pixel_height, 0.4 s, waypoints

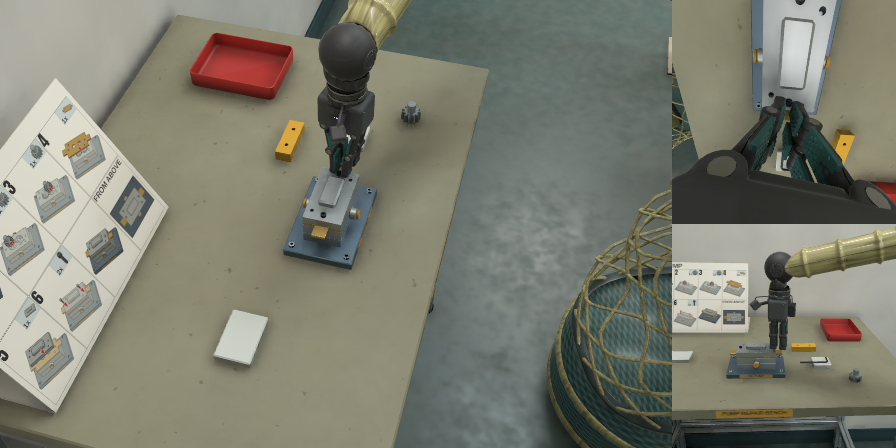R 17 1036 1031, -1 100 0, -89 -1 46, 9. Camera 1132, 0 76 65, 100 0 0

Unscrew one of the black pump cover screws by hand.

R334158095500403499491
